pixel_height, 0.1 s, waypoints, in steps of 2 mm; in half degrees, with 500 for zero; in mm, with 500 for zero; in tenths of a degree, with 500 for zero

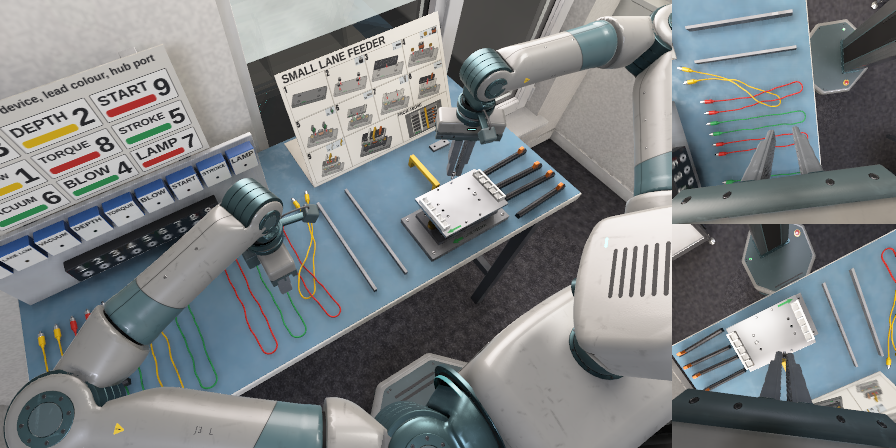R 245 726 591, 0 100 0, -100 0 9, 8. L -143 736 325, 0 100 0, 50 0 -87, 32. Base. Camera 1775, -4 85 52, 100 4 0

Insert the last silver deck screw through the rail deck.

R451174531500458500492 L280278519500500500501 B501501500
